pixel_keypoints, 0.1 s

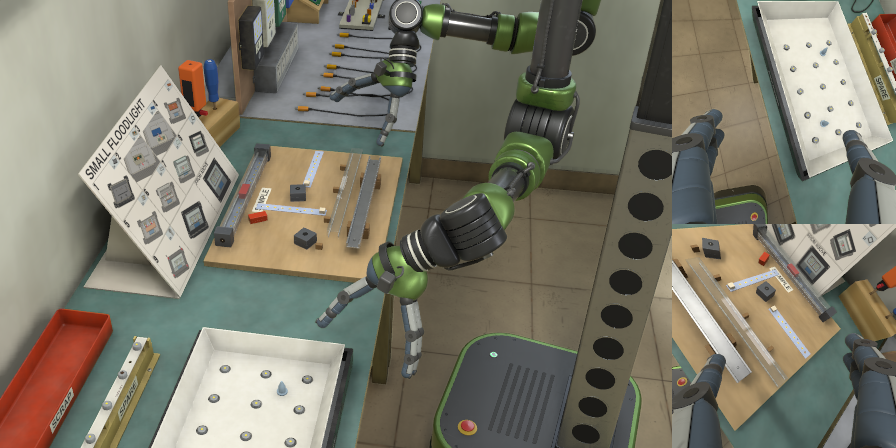R 51 -234 1851, -65 72 25, -66 -69 30, 126, tips 0 -75 146, 12 74 147, -12 74 147. L 46 175 1250, -38 90 21, -85 -43 31, 126, tips 0 75 145, 12 -74 147, -12 -74 147. Base. Camera 1062, 0 -80 -60

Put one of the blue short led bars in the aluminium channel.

R558277499544373499500307499 L562569499489642500573712500 B510535559
